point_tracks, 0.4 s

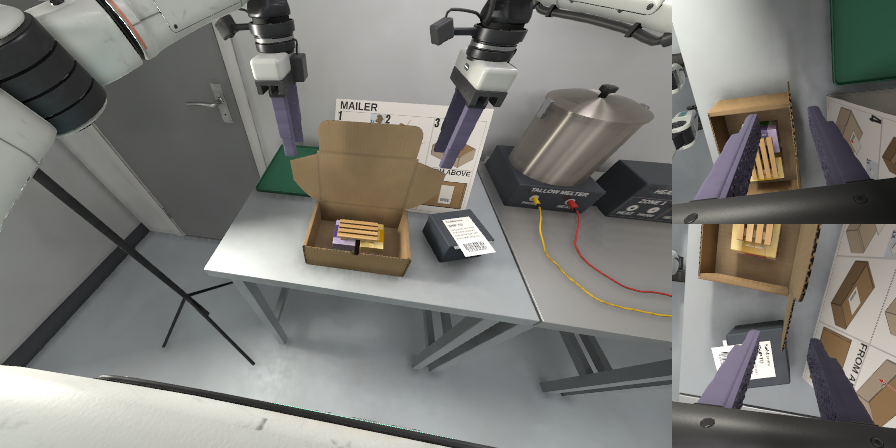R 226 -146 468, -4 66 75, 11 -74 66, 50. L -92 -179 495, 4 67 74, 13 -74 66, 50. Base. Head 9 49. Camera 1369, 0 -66 -75
0: (471.5, 89.1, 0.378)
1: (447.0, 162.4, 0.444)
2: (439.9, 144.4, 0.491)
10: (281.5, 79.9, 0.406)
11: (297.0, 134.3, 0.518)
12: (289.0, 150.3, 0.472)
base: (0.000, 0.000, 0.000)
head: (0.150, 0.852)

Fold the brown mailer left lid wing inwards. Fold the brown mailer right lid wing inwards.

0: (470.3, 88.0, 0.381)
1: (445.6, 160.6, 0.449)
2: (439.6, 142.7, 0.495)
10: (282.6, 79.2, 0.410)
11: (297.5, 133.2, 0.522)
12: (289.5, 149.0, 0.477)
